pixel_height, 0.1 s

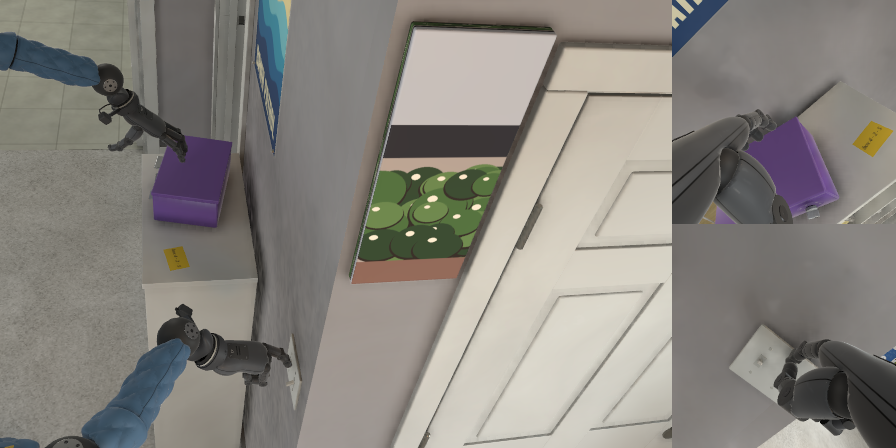R 14 1154 744, 21 98 4, 96 -21 19, 0, tips 35 77 94, 30 114 117, 6 40 65, -13 38 59. L -301 1121 1327, -12 99 -1, -98 -12 -15, 96, tips 17 37 106, 32 -130 106, 6 -131 107, -20 -130 104. Camera 1336, 10 69 71, 99 -15 0

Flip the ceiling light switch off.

R253365184500500500500t500500500i500496503m500500500r500500500 L146155213500500500500t500500500i500500500m500501501r500500500
